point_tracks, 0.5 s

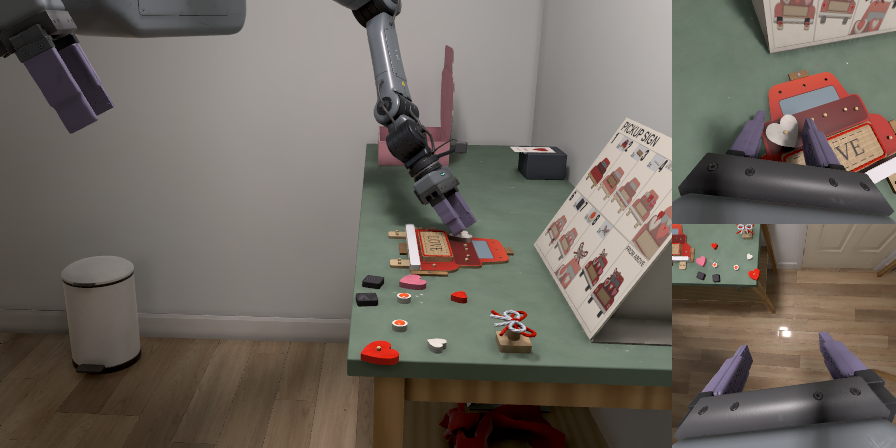R -249 -115 683, 43 84 33, 16 28 -95, 94. L 261 0 1405, 54 83 -9, -52 25 -82, 53. Camera 456, 0 -95 -30
0: (17.3, -5.9, 0.644)
1: (96.5, 101.4, 0.737)
2: (75.7, 115.5, 0.630)
10: (429.3, 174.7, 1.415)
11: (455.2, 227.4, 1.375)
12: (468.1, 218.6, 1.434)

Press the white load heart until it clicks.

0: (17.3, -5.8, 0.644)
1: (96.5, 101.6, 0.737)
2: (75.8, 115.7, 0.630)
10: (428.9, 179.4, 1.418)
11: (454.7, 232.2, 1.378)
12: (467.6, 223.2, 1.437)
